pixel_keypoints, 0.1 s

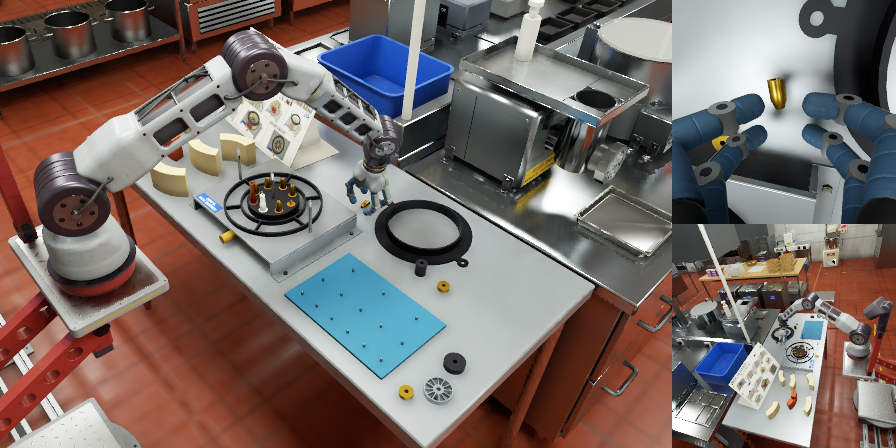R 78 -60 1584, -12 58 81, 70 63 -35, 26, tips 19 -21 131, 18 21 131, -18 23 147, -18 -23 147. Base. Camera 1012, 3 -76 -65

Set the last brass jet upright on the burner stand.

R533422500518460499537471503t500500500i500500500m500500500r500500501 B500500500
